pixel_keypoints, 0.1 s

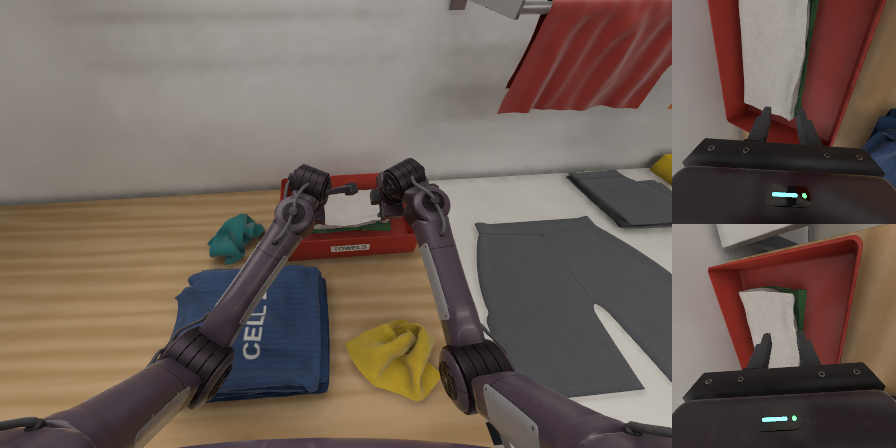R 125 -49 736, -6 20 98, 8 98 -19, 36. L -56 -36 725, -3 20 98, 8 98 -19, 36. Base. Head 0 48. Camera 654, 0 -66 -75

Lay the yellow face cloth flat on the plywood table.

R558453473543452476546482483 L476461472479489483478458476 B500500500 E500500
